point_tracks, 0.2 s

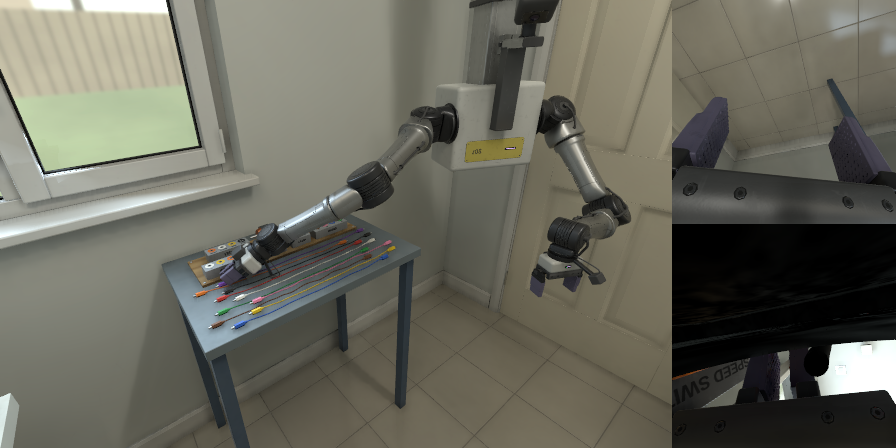R -318 155 984, -77 63 -1, 33 39 -86, 13. L 618 181 955, 5 90 43, -99 11 -12, 94. Base. Camera 1371, -5 -90 -43
0: (258.2, 249.9, 0.985)
1: (226.2, 273.1, 0.998)
2: (226.8, 278.9, 0.970)
10: (562.3, 249.9, 0.903)
11: (533.8, 289.1, 0.948)
12: (570.3, 283.7, 0.961)
base: (0.000, 0.000, 0.000)

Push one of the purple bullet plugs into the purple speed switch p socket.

0: (258.3, 250.7, 0.986)
1: (226.4, 273.8, 0.999)
2: (226.9, 279.6, 0.971)
10: (562.3, 249.9, 0.903)
11: (533.8, 289.1, 0.948)
12: (570.3, 283.8, 0.962)
